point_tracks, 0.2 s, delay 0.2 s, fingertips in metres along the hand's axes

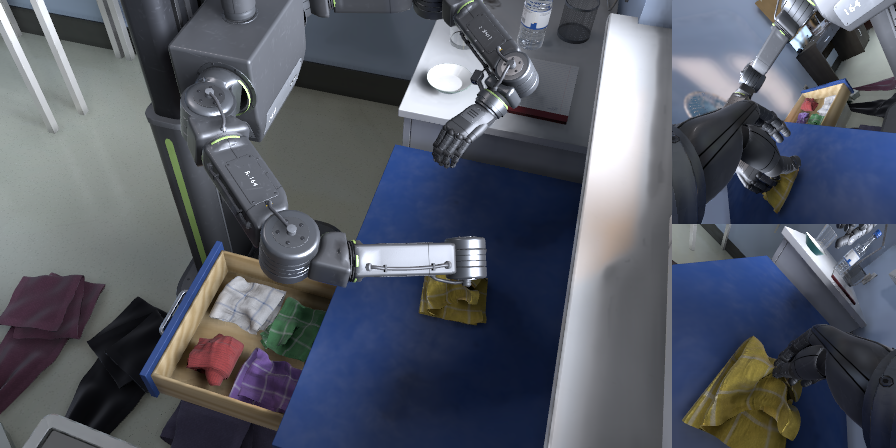R 234 94 1290, 3 64 77, 28 -74 61, 0, tips 13 37 105, 18 47 106, 3 42 107, -11 38 102, -23 40 92. L 218 -134 1303, -24 76 60, 77 -23 60, 29, tips 13 -18 104, 18 -60 105, 3 -60 105, -10 -60 102, -23 -62 92. Base. Camera 1217, -3 -64 -77
0: (462.1, 232.7, 1.198)
1: (453.7, 275.2, 1.284)
2: (455.4, 267.1, 1.296)
3 thumb: (0.013, 0.037, 0.105)
4 index: (0.018, 0.047, 0.106)
5 middle: (0.003, 0.042, 0.107)
6 ring: (-0.011, 0.038, 0.102)
7 little: (-0.023, 0.040, 0.092)
10: (467.8, 102.3, 1.231)
11: (453.8, 153.1, 1.318)
12: (437.1, 157.3, 1.288)
13 thumb: (0.013, -0.018, 0.104)
14 index: (0.018, -0.060, 0.105)
15 middle: (0.003, -0.060, 0.105)
16 ring: (-0.010, -0.060, 0.102)
17 little: (-0.023, -0.062, 0.092)
base: (0.000, 0.000, 0.000)

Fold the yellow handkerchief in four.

0: (458.6, 222.9, 1.159)
1: (450.1, 267.4, 1.246)
2: (451.9, 259.1, 1.258)
3 thumb: (0.015, 0.061, 0.095)
4 index: (0.017, 0.034, 0.100)
5 middle: (0.004, 0.033, 0.102)
7 little: (-0.023, 0.040, 0.091)
10: (467.8, 102.4, 1.231)
11: (453.8, 153.2, 1.318)
12: (437.1, 157.4, 1.288)
14 index: (0.018, -0.060, 0.106)
